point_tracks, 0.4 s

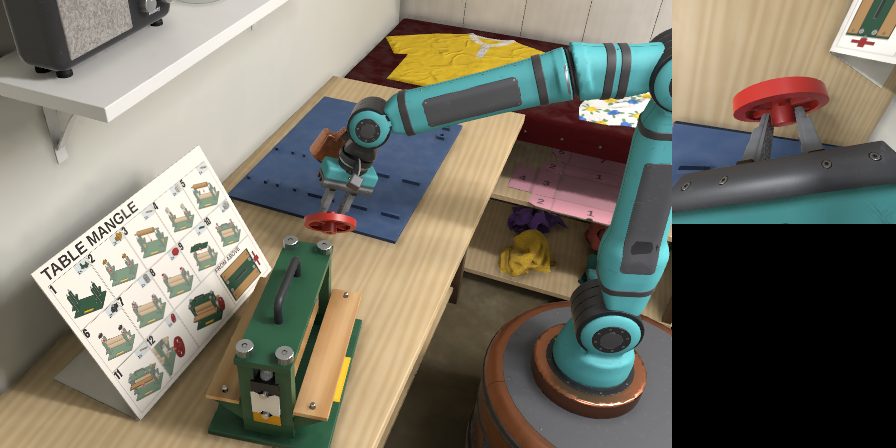R -10 -22 1404, -35 78 52, -91 -16 -37, 29. Base. Camera 934, 1 -79 -61
0: (350.9, 165.7, 1.341)
1: (340.9, 214.6, 1.413)
2: (319.7, 210.7, 1.395)
base: (0.000, 0.000, 0.000)

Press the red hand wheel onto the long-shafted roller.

0: (343.2, 173.3, 1.333)
1: (335.9, 229.9, 1.374)
2: (318.3, 225.7, 1.367)
